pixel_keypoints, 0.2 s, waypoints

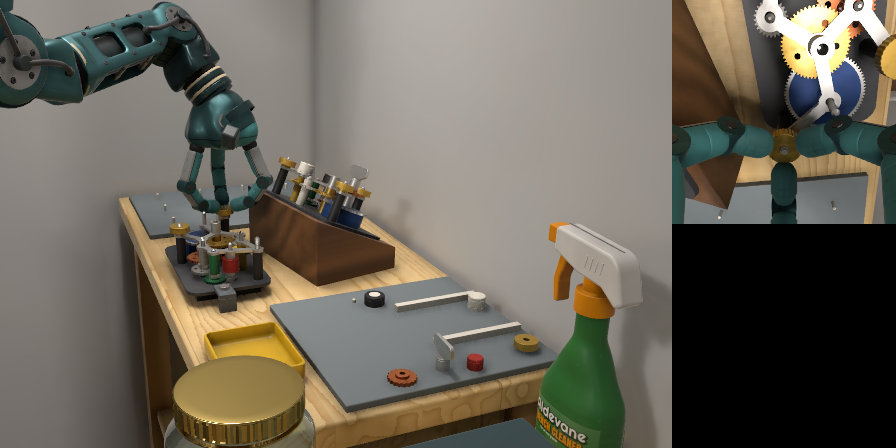R -153 -20 1024, 0 95 32, -97 -8 23, 19, tips 0 -17 138, 16 9 138, -16 9 138. Base. Camera 379, 1 -95 -32

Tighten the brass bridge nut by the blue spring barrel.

R385351501395482499382477503t500503496i494497495m506497495 B500500500
